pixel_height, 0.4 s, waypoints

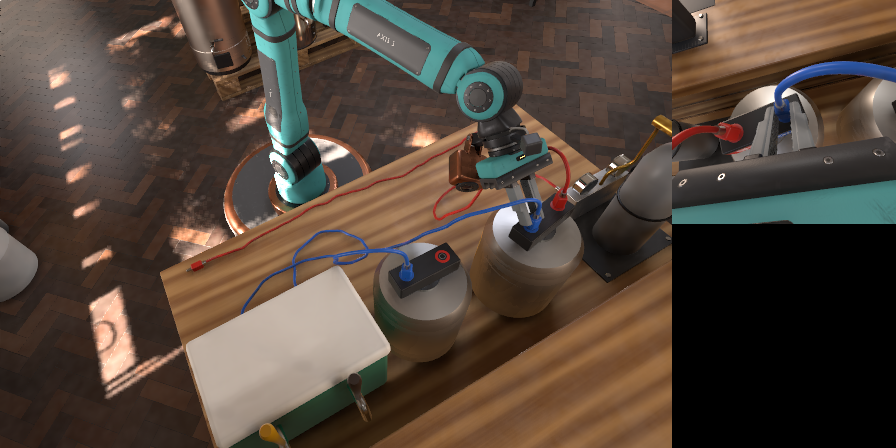R 278 615 425, 32 71 -63, -89 0 -45, 16. Camera 893, -8 82 57, 100 10 0

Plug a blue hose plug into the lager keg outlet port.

R527222258502500502484
